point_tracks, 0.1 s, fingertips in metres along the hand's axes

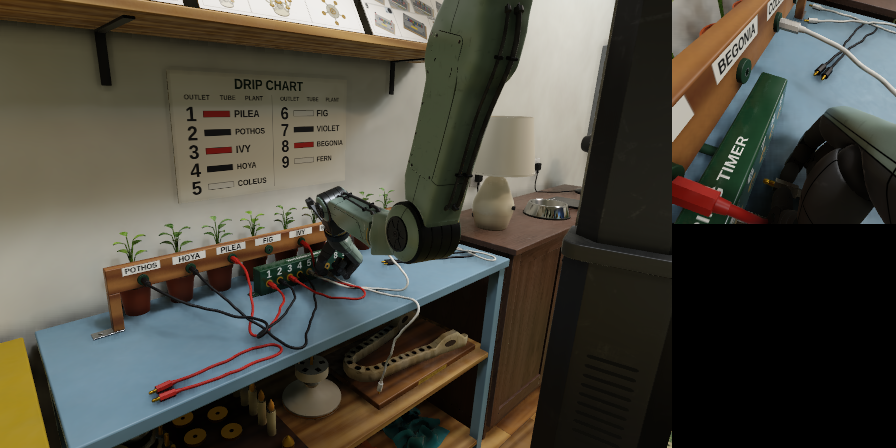R -24 146 1169, -45 81 37, 76 14 63, 0, tips 23 41 129, 25 67 130, 8 54 76, -13 52 67. Base. Camera 1263, 1 -96 -28
0: (346.3, 241.0, 1.125)
1: (323.6, 275.2, 1.163)
2: (329.2, 275.7, 1.175)
3 thumb: (0.023, 0.041, 0.129)
4 index: (0.025, 0.067, 0.130)
5 middle: (0.008, 0.054, 0.076)
6 ring: (-0.013, 0.052, 0.067)
base: (0.000, 0.000, 0.000)

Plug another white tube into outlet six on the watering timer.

0: (346.0, 241.8, 1.125)
1: (323.6, 276.1, 1.163)
2: (329.2, 276.5, 1.175)
3 thumb: (0.025, 0.061, 0.119)
4 index: (0.028, 0.050, 0.121)
6 ring: (-0.013, 0.052, 0.066)
